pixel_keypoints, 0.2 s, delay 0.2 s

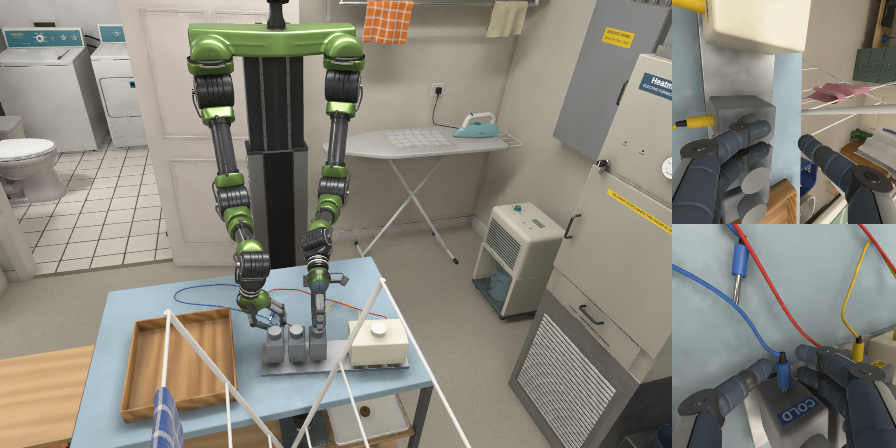R -182 300 1294, 45 72 53, 89 -42 -18, 22, tips 0 -20 145, 12 19 147, -12 19 146. L -45 273 1194, 2 100 -2, 10 -2 -99, 26, tips 0 22 145, 12 -21 147, -12 -21 146. Base. Camera 1889, 4 -83 -55

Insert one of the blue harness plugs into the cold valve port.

R417610504433652500443646501t500500500i500500500m500500500 L482587511483655508482649515t500501501i500500500m500500500
